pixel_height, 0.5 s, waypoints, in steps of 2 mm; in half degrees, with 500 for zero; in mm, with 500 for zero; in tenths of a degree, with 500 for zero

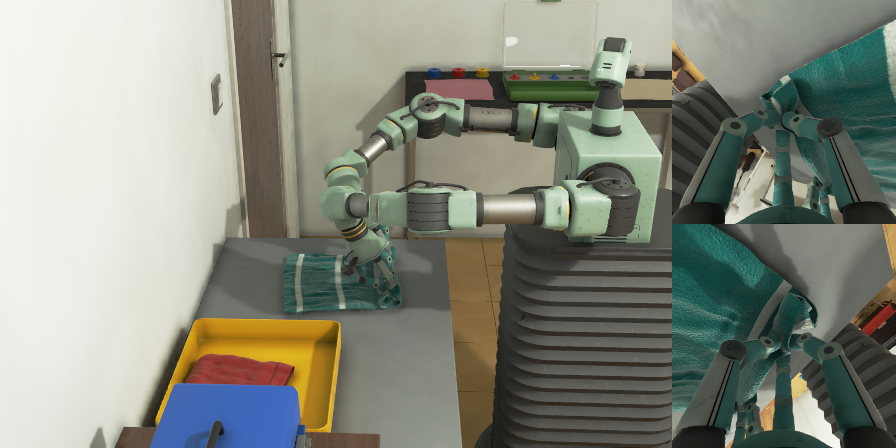R 94 1047 1921, 43 90 0, 90 -43 -1, 5, tips 0 -11 145, 8 6 147, -10 5 147. L 91 1048 1767, 43 90 -1, -90 43 -1, 8, tips 0 6 145, 10 -9 147, -13 -9 147. Base. Camera 1891, -1 45 89, 100 2 0

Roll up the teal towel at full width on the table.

R377257416501499499529t500528481i467480467m536481468 L380289415500499498524t500474481i467522470m535522470 B500500500
